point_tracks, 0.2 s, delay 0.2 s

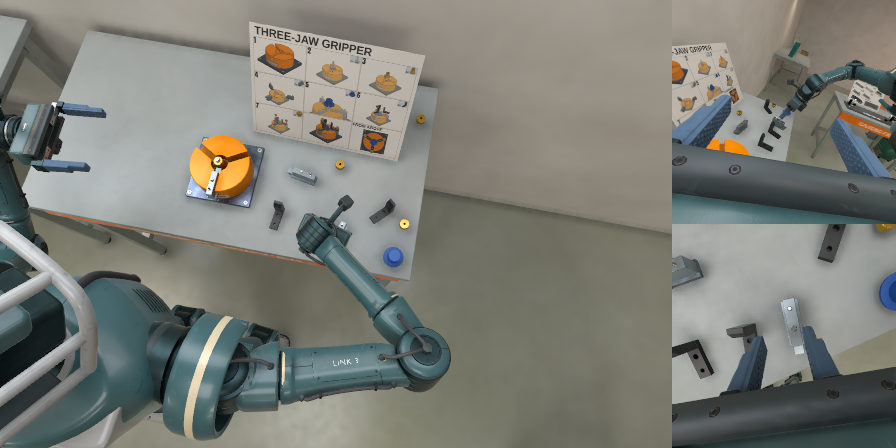R -11 17 1021, 14 -2 99, 90 42 -12, 40. L -470 -162 790, 100 7 5, -5 93 -37, 110. Base. Camera 1079, -1 -26 -97
0: (322.2, 232.1, 0.902)
1: (319.6, 224.7, 1.024)
2: (341.5, 235.1, 1.017)
10: (24.2, 133.1, 0.784)
11: (79.6, 168.0, 0.766)
12: (97.8, 109.9, 0.814)
base: (0.000, 0.000, 0.000)

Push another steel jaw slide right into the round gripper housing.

0: (327.4, 233.8, 0.903)
1: (324.3, 226.8, 1.026)
2: (346.0, 237.6, 1.018)
10: (24.1, 133.1, 0.784)
11: (79.6, 167.9, 0.766)
12: (97.7, 109.9, 0.814)
